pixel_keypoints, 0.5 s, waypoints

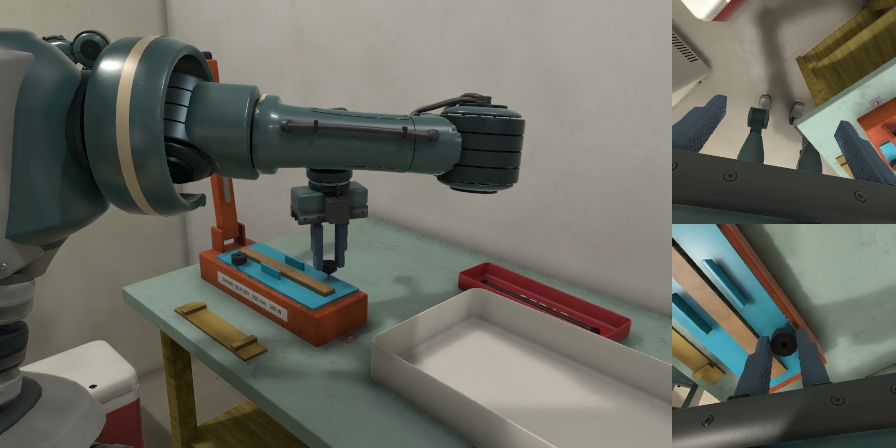R -11 58 919, -1 94 34, 94 -11 34, 25. L -425 -110 1078, 0 94 34, 99 5 -11, 110. Base. Camera 462, 0 -94 -34

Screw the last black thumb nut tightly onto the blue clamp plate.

R493447502482556502502553499 L265314500 B500500500
